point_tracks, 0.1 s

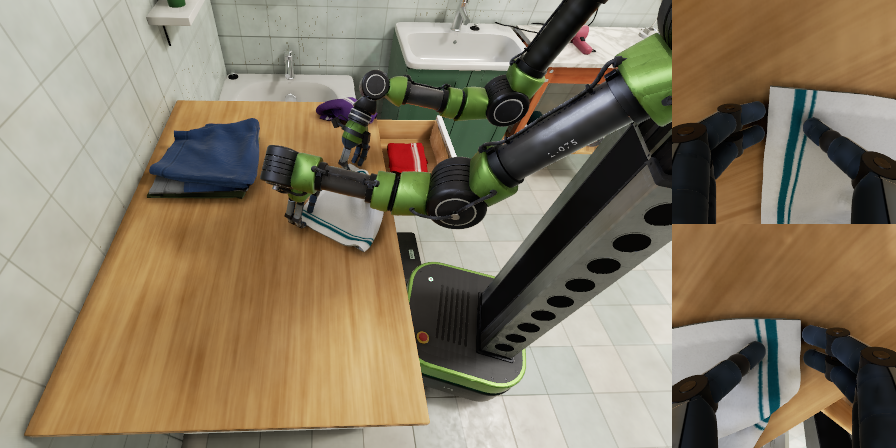R 50 -180 1041, -3 62 78, 61 -61 51, 32, tips 0 -25 146, 12 24 146, -12 24 146. L -83 -24 912, -3 62 78, 51 -67 55, 32, tips 0 25 145, 12 -24 146, -12 -24 147. Base. Camera 1564, 3 -62 -78
0: (354.4, 130.8, 0.947)
1: (346.4, 168.2, 1.028)
2: (356.4, 159.4, 1.054)
3: (0.000, -0.025, 0.146)
4: (0.012, 0.024, 0.146)
5: (-0.012, 0.024, 0.146)
10: (301.9, 181.8, 0.817)
11: (309.3, 207.7, 0.926)
12: (298.3, 220.6, 0.897)
13: (0.000, 0.025, 0.145)
14: (0.012, -0.024, 0.146)
15: (-0.012, -0.024, 0.147)
base: (0.000, 0.000, 0.000)

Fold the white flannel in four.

0: (354.3, 131.5, 0.949)
1: (346.4, 168.8, 1.030)
2: (356.3, 160.0, 1.056)
10: (302.0, 182.9, 0.819)
11: (309.4, 208.6, 0.928)
12: (298.3, 221.5, 0.899)
13: (0.000, 0.026, 0.145)
14: (0.012, -0.025, 0.147)
